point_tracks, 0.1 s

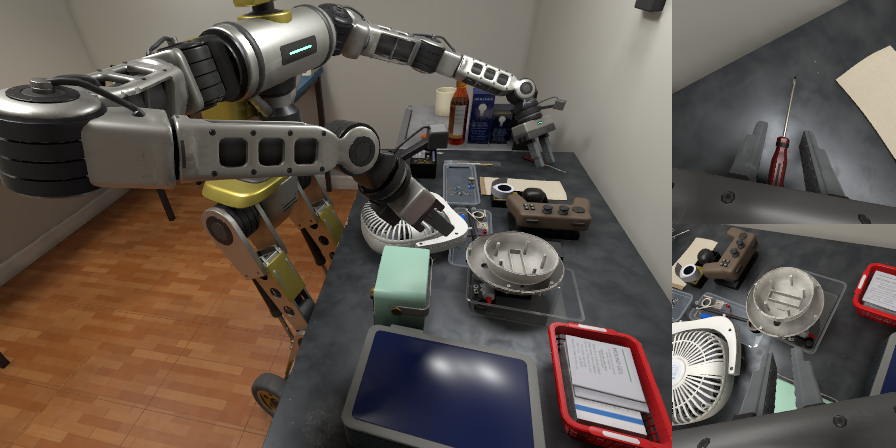R 159 -1 566, 69 44 57, 32 52 -79, 17. L 594 -179 1055, 35 94 4, -87 34 -36, 34. Base. Camera 1271, -8 -82 -57
0: (391.3, 182.9, 0.498)
1: (432.6, 216.0, 0.581)
2: (445.8, 228.4, 0.552)
10: (529.8, 120.3, 1.051)
11: (537.3, 162.8, 1.046)
12: (549.9, 157.6, 1.065)
base: (0.000, 0.000, 0.000)

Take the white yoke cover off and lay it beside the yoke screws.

10: (530.2, 117.8, 1.047)
11: (537.7, 160.5, 1.042)
12: (550.4, 155.2, 1.061)
